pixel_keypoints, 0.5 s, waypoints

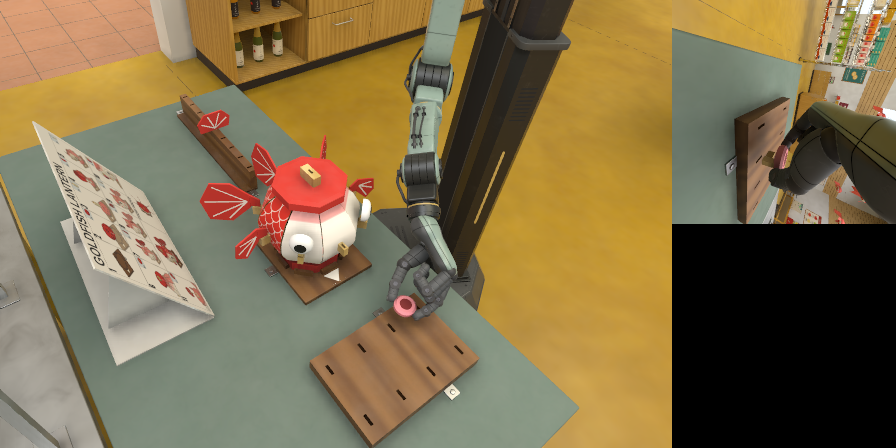R 136 152 894, -58 81 -6, 79 55 -28, 23, tips 20 27 149, 20 84 150, 8 53 77, -13 50 69. Base. Camera 1584, 6 -68 -73

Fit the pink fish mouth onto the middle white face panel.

R602524463551583456561598475t501511498i502490498m500500500r500501498 B500500500
